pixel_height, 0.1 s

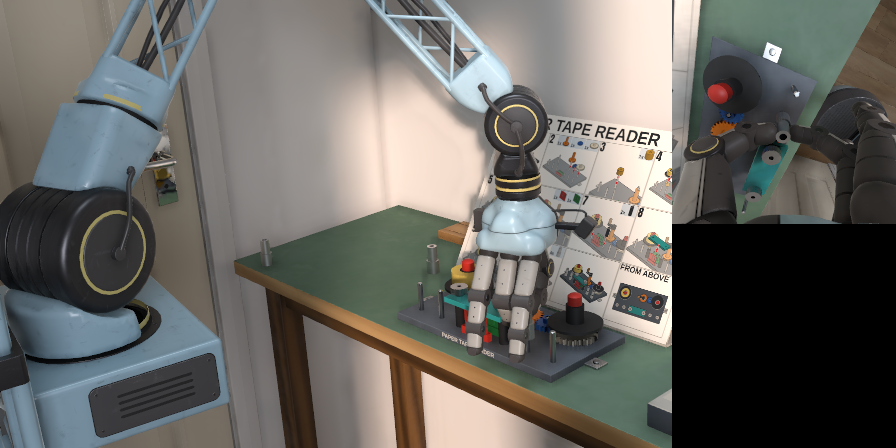R 209 556 1183, 1 100 -3, -55 -2 -83, 11, tips 0 -20 158, 30 97 176, 0 15 160, -30 94 177. Base. Camera 621, -3 32 95, 100 9 0

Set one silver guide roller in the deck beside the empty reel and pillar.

R524329046500500500489t500504498i500501500m500493497r500500500 B500500500
